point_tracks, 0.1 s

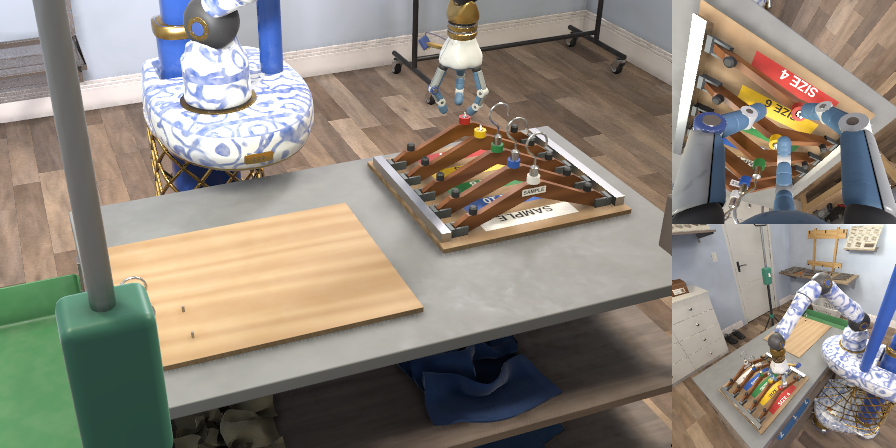R 253 -247 1954, 1 86 51, 94 -19 29, 46, tips 0 -31 146, 27 15 146, -27 16 146. Base. Camera 921, -2 -86 -51
0: (460.2, 48.7, 1.893)
1: (442.6, 106.2, 1.945)
2: (471.1, 101.5, 1.964)
3: (0.000, -0.031, 0.146)
4: (0.027, 0.015, 0.146)
5: (-0.027, 0.016, 0.146)
base: (0.000, 0.000, 0.000)

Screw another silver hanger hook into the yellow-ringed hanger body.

0: (446.1, 49.6, 1.860)
1: (428.6, 108.2, 1.911)
2: (457.5, 103.1, 1.931)
3: (0.000, -0.032, 0.146)
